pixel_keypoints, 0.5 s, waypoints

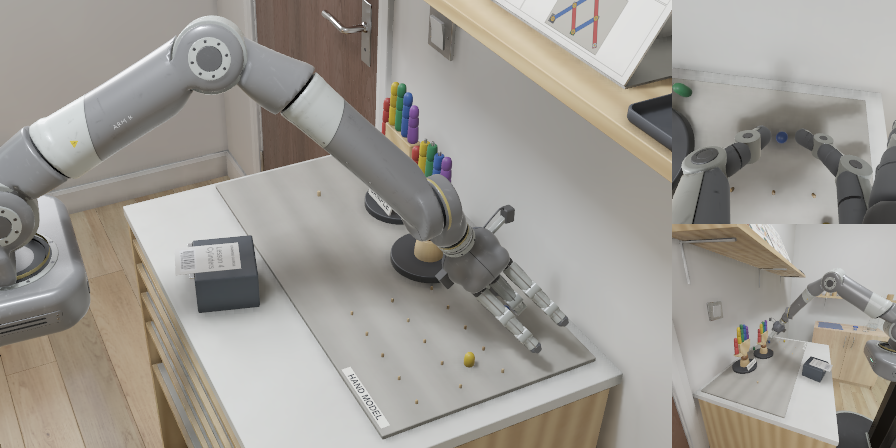R 287 121 1641, 53 53 67, 47 48 -74, 29, tips 0 -28 176, 30 124 157, 0 24 178, -30 124 157. Base. Camera 1127, 0 -81 -59

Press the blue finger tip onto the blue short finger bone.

R636573510662618504669627518t500511500m500489500r500499501 B500500500
